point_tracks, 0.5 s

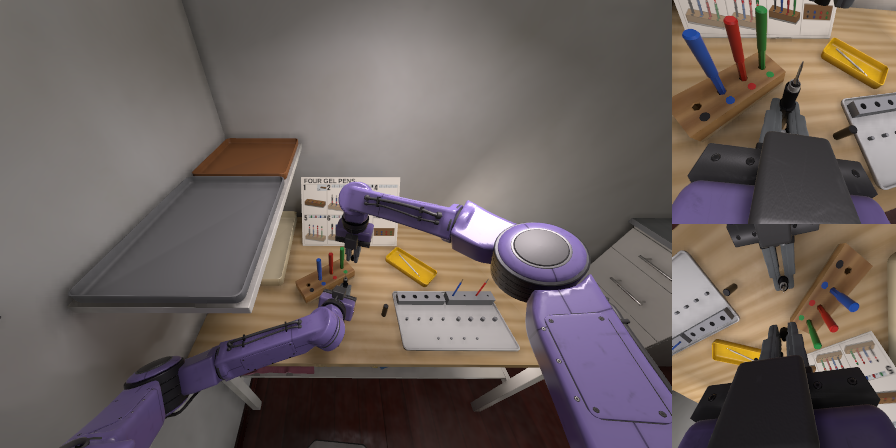R 50 96 670, 0 75 66, -96 -19 22, 12. L 29 207 710, 27 -15 95, 95 20 -24, 11. Base. Camera 1492, 0 -76 -65
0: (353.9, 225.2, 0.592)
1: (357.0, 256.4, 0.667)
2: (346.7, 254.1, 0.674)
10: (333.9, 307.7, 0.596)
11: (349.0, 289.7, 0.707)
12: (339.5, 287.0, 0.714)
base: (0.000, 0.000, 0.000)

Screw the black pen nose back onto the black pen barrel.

0: (350.4, 228.4, 0.572)
1: (351.4, 257.7, 0.655)
2: (345.8, 260.5, 0.647)
10: (334.7, 305.6, 0.602)
11: (347.9, 287.6, 0.713)
12: (341.8, 285.8, 0.718)
